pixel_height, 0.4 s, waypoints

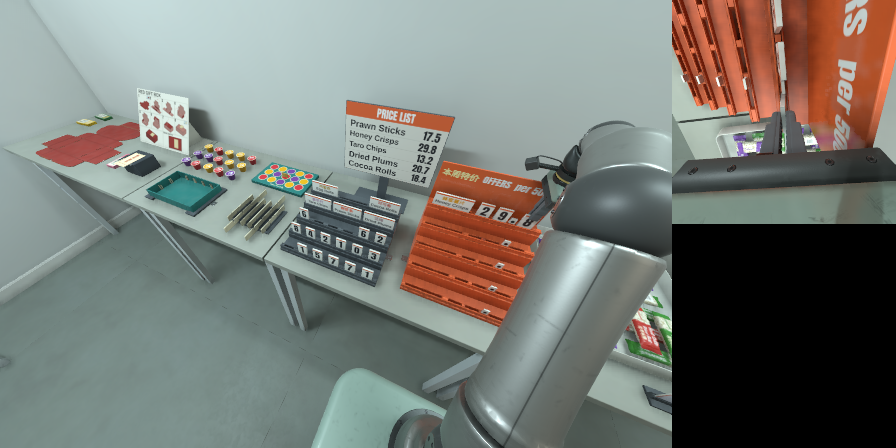R 554 439 444, 4 100 7, 41 -8 91, 5. Base. Camera 684, 0 73 68, 100 0 0

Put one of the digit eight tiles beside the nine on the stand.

R534214245500501500517 B500500500
